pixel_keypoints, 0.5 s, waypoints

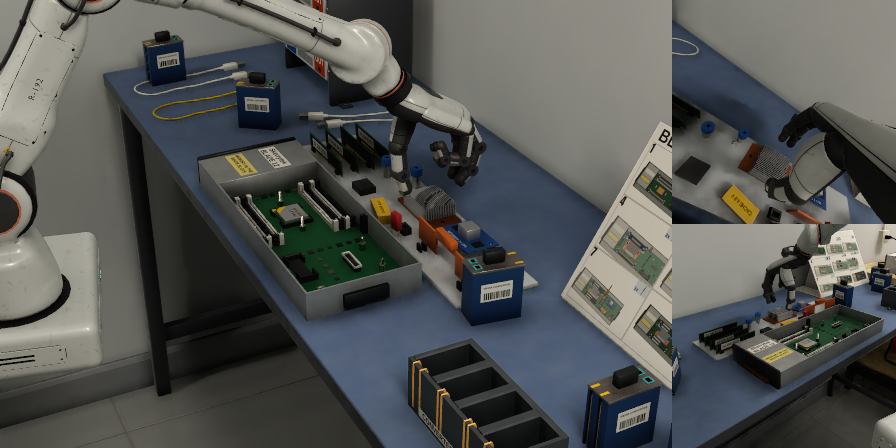R 158 -76 1854, 4 86 51, 92 -23 33, 73, tips 21 19 177, 33 114 178, 9 114 178, -14 57 94, -30 56 84. Base. Camera 1805, -2 -87 -49

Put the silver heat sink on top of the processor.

R593359508567465508619446509t500500500i500500500m500500500r500500500l500500500
